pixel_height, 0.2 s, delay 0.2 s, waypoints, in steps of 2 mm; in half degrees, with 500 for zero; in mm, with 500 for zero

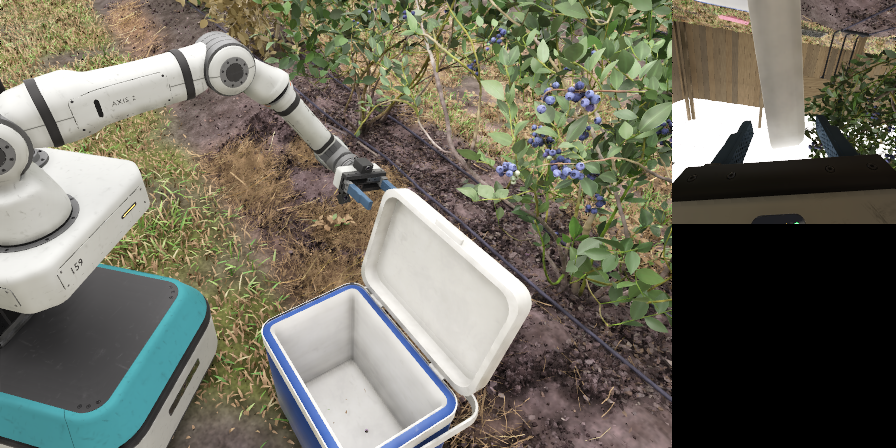R 102 634 818, 51 0 -86, 84 23 49, 77. Camera 1119, 0 65 76, 100 0 0

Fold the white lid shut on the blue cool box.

R390207243500500500500
